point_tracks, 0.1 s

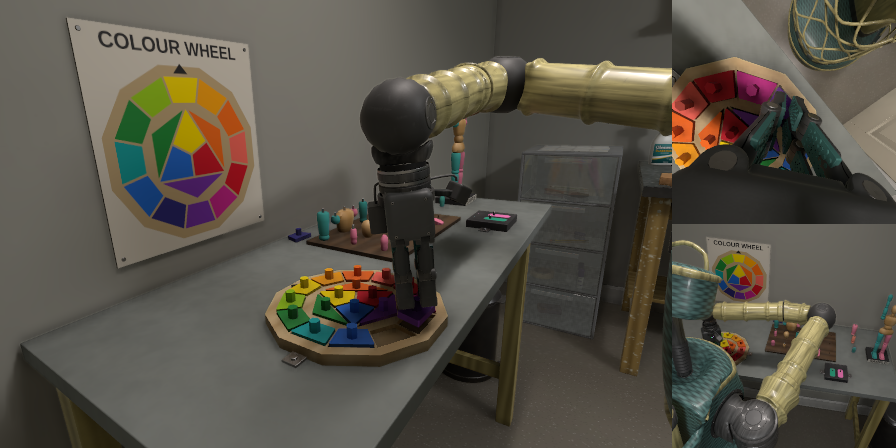R 108 91 531, 15 94 30, -7 32 -95, 8. Base. Camera 297, -4 -96 -27
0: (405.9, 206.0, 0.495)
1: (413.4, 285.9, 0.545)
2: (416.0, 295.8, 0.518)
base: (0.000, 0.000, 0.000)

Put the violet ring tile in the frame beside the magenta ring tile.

0: (405.5, 212.5, 0.495)
1: (413.6, 292.8, 0.542)
2: (415.4, 300.2, 0.523)
